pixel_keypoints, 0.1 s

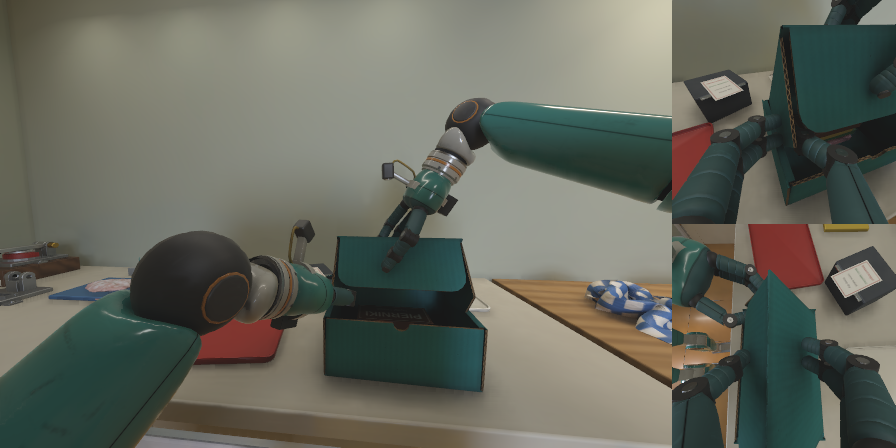R 84 49 378, -51 84 18, 11 -15 98, 56, tips 0 -46 146, 12 27 147, -12 27 147. L -3 110 362, 40 30 86, 89 7 -44, 0, tips 0 8 145, 12 -9 146, -12 -8 146. Base. Camera 255, 0 -100 -9

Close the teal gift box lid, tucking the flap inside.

R591453490551555516547535495t500507500i500499499m500500499 L454595499502602499492598499t500490495i500508497m500501499 B500500500
